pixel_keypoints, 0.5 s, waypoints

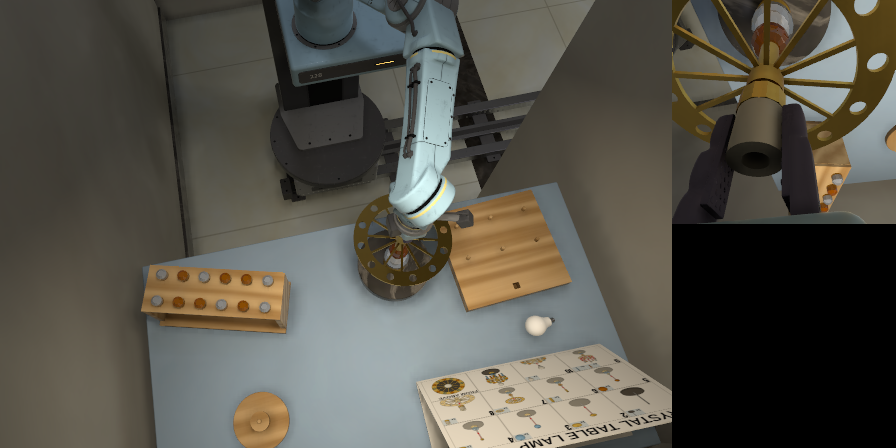R 134 22 973, 1 35 94, 22 91 -34, 29. Base. Camera 1947, -2 -35 -94

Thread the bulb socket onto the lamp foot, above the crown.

R571477502567507496559516509 B500500500
